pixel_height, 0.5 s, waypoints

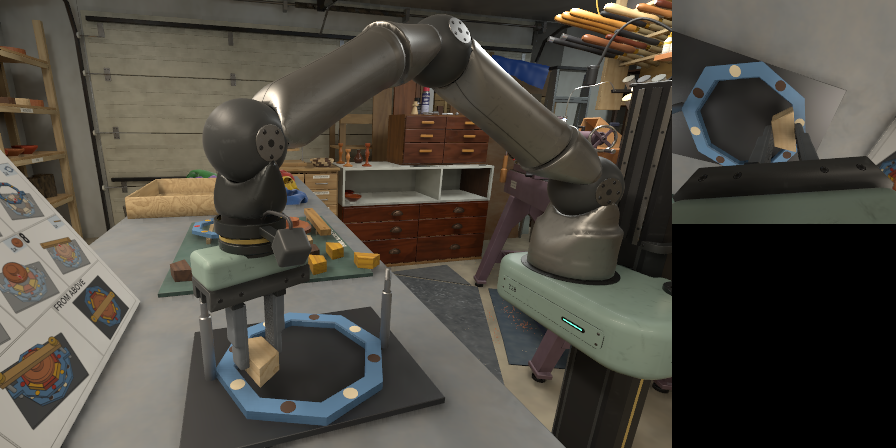R -84 238 339, 0 100 0, -77 0 -64, 29. Base. Camera 293, 0 27 96, 100 -1 0

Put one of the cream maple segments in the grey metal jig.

R257359039500500501489 B500500500
